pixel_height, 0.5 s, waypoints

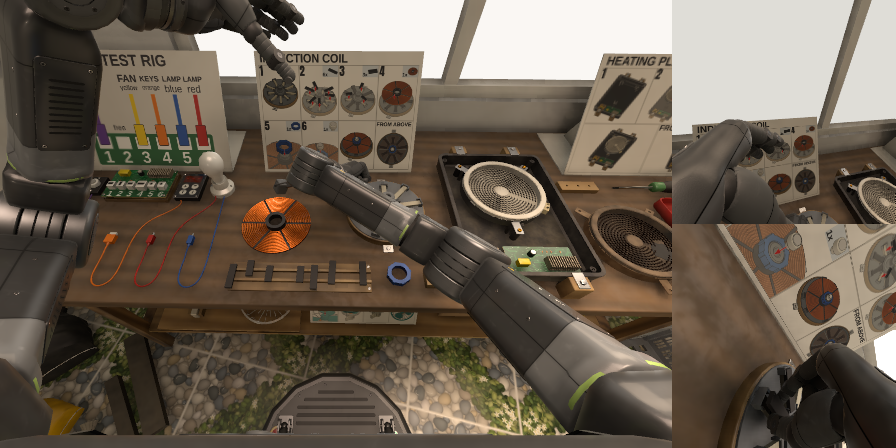R 56 541 474, 50 86 -9, 17 0 98, 3, tips 15 35 125, 16 61 126, 6 44 66, -10 41 59, -22 40 53. L -59 164 408, 73 68 9, -1 14 -99, 96, tips 15 12 123, 21 -106 124, 4 -106 125, -13 -107 122, -28 -104 102. Base. Head 0 52. Camera 585, 0 81 59, 100 0 0

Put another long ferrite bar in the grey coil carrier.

R357199036500500500504t500497500i500503500m500500500r500500500l500500500 L289043421500500500500 B500500500
